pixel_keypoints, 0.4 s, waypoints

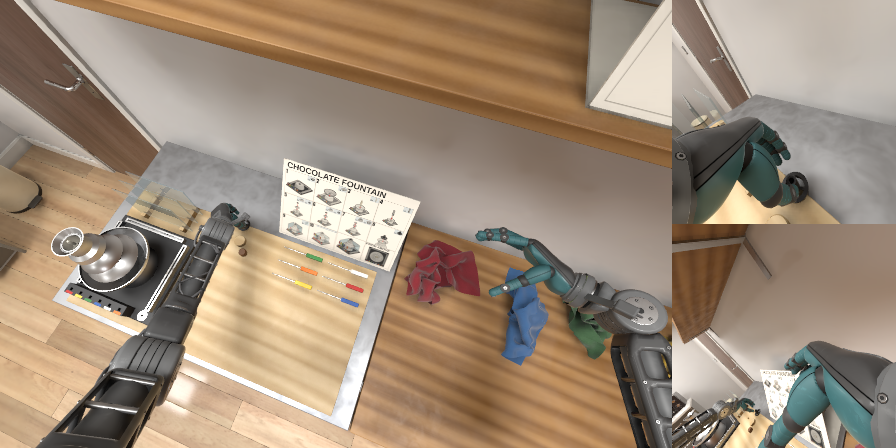R 308 77 572, -94 14 31, -2 -93 36, 96, tips 15 -12 123, 21 106 124, 4 106 125, -13 107 122. L -337 -17 983, 20 21 96, 64 71 -29, 36, tips 15 -21 124, 24 -72 125, 6 -73 125, -10 -40 66. Base. Head 0 68. Camera 984, 0 -37 -93

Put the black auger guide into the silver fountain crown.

R721547500t500500500 L386485538409504535402491532t500500500i500500500m500500500r500500500 B500500500 E499500
